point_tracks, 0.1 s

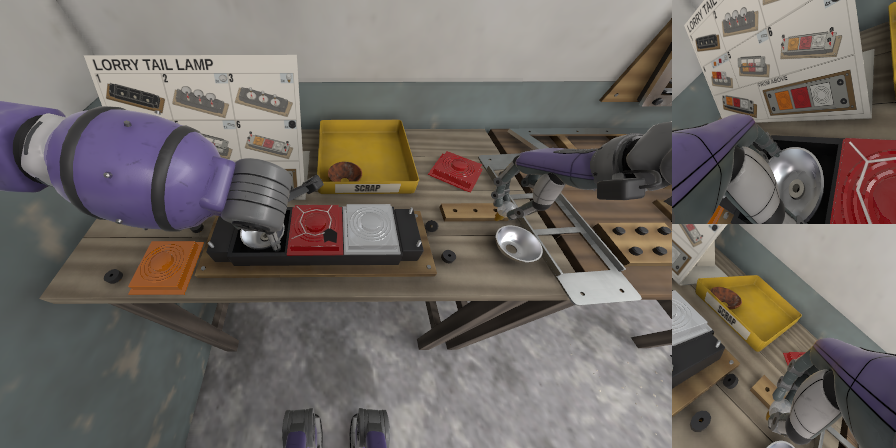R 297 -31 413, 0 59 81, -23 -79 57, 14, tips 16 32 124, 23 59 124, 6 63 124, -10 43 56. L -150 13 484, 0 58 81, 69 59 -42, 55, tips 16 1 125, 15 -94 127, 6 -44 63, -10 -43 56. Base. Head 0 54. Camera 435, 0 -58 -81
0: (561.0, 145.9, 0.315)
1: (514.2, 212.5, 0.403)
2: (501.4, 197.5, 0.422)
3: (0.016, 0.032, 0.124)
4: (0.023, 0.059, 0.124)
5: (0.006, 0.063, 0.124)
6: (-0.010, 0.043, 0.056)
10: (242.0, 187.9, 0.387)
11: (271.5, 241.1, 0.468)
12: (250.8, 218.9, 0.500)
13: (0.016, 0.001, 0.125)
14: (0.015, -0.094, 0.127)
15: (0.006, -0.044, 0.063)
16: (-0.010, -0.043, 0.056)
base: (0.000, 0.000, 0.000)
head: (-0.001, 0.948)

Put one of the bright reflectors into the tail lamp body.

0: (560.7, 146.3, 0.316)
1: (511.2, 209.5, 0.407)
2: (503.8, 200.8, 0.419)
3: (0.019, 0.062, 0.111)
4: (0.021, 0.046, 0.118)
5: (0.005, 0.047, 0.116)
10: (243.4, 191.3, 0.393)
11: (270.1, 240.9, 0.478)
12: (253.7, 223.3, 0.504)
13: (0.016, -0.012, 0.126)
14: (0.016, -0.081, 0.127)
15: (0.006, -0.045, 0.063)
head: (-0.001, 0.946)
